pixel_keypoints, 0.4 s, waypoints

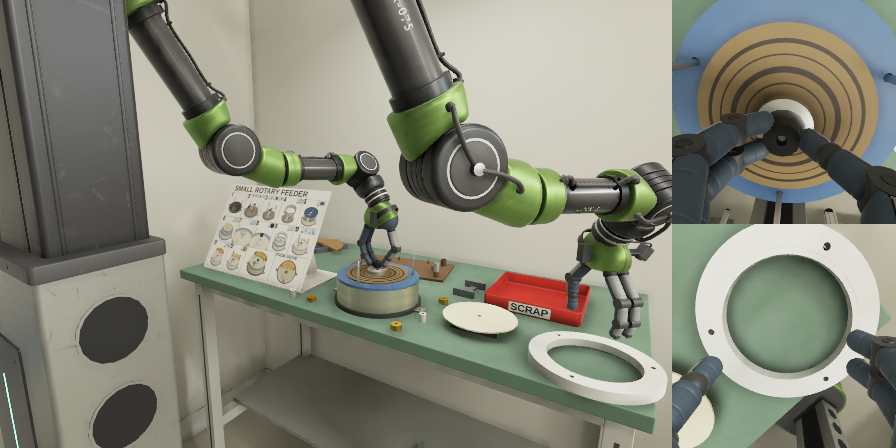R 460 161 712, 1 98 20, 16 20 -97, 93, tips 0 -56 145, 12 54 147, -12 55 146. L 107 93 1025, -5 97 23, 79 18 -59, 18, tips 0 18 144, 12 -16 146, -12 -18 146. Base. Camera 409, -1 -98 -20

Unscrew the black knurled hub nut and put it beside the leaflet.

R765537500732614504784657497t500500500i500500500m500500500 L544483505546551513536552488t500487495i500510496m500511496 B500500500
